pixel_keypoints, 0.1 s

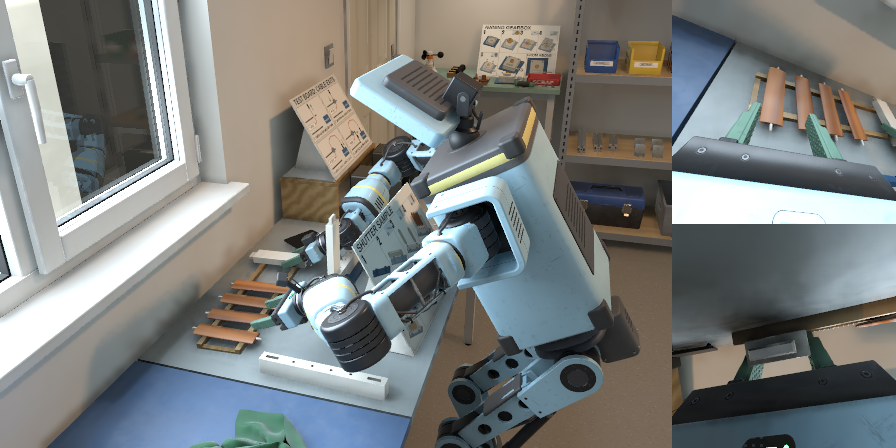R -138 107 1914, -82 38 43, -27 41 -87, 50. L -170 213 1519, -77 29 57, 36 -54 76, 63. Base. Camera 914, -3 -91 -42

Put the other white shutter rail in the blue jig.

R485529500457544497450557502 L465616500 B500500500
